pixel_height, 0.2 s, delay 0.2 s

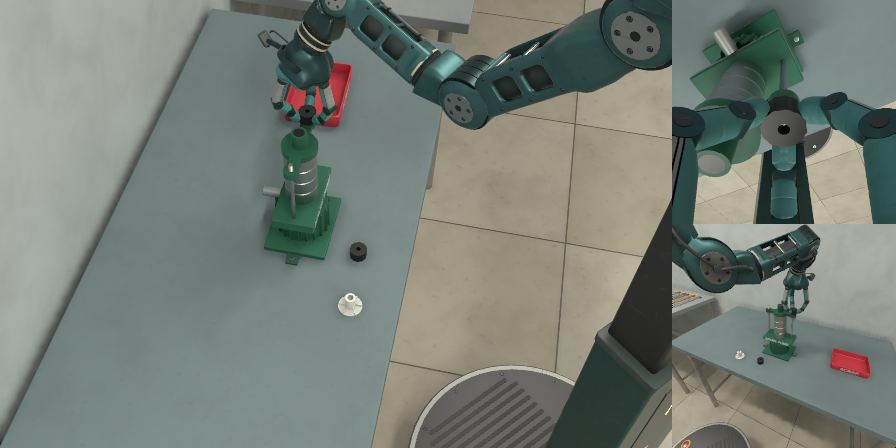R -52 1108 1102, 0 100 1, 94 -1 35, 25, tips 0 -20 152, 18 10 151, -18 11 151. Base. Camera 1363, 0 79 61, 100 0 0

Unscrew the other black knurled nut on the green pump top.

R306110256499401500485t500518491i478487487m522487487 B500500500
